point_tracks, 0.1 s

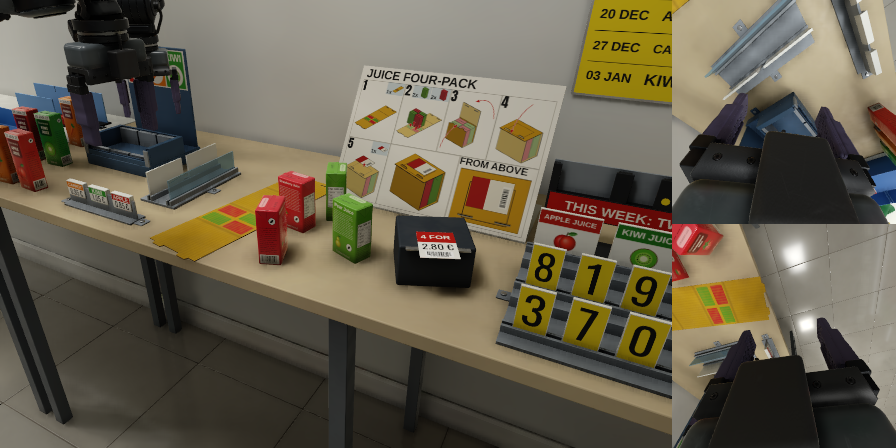R -318 -142 728, 0 89 46, -56 38 -74, 85. L -402 -253 1076, 0 88 47, -96 13 -25, 94. Base. Camera 458, 1 -89 -46
0: (103.9, 42.1, 0.673)
1: (150.6, 119.7, 0.767)
2: (88.0, 136.2, 0.690)
10: (141.9, 50.6, 1.020)
11: (124.1, 109.8, 1.061)
12: (178.8, 106.1, 1.090)
base: (0.000, 0.000, 0.000)

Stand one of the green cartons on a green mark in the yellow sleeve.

0: (91.0, 62.3, 0.714)
1: (137.9, 133.5, 0.807)
2: (75.5, 150.3, 0.733)
10: (141.9, 50.6, 1.020)
11: (124.2, 109.7, 1.061)
12: (178.9, 106.1, 1.090)
